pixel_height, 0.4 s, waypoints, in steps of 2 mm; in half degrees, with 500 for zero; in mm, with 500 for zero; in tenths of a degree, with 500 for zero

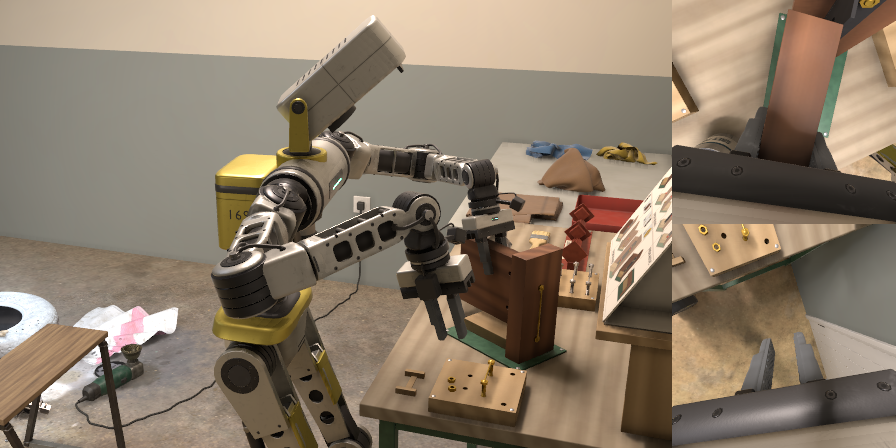R 184 614 1213, 30 95 -7, 85 -30 -43, 24. L 352 705 1702, 19 94 -28, -83 0 -56, 38. Base. Camera 1667, 0 33 94, 100 0 0

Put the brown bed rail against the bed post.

R450330527 L501269481500500500463
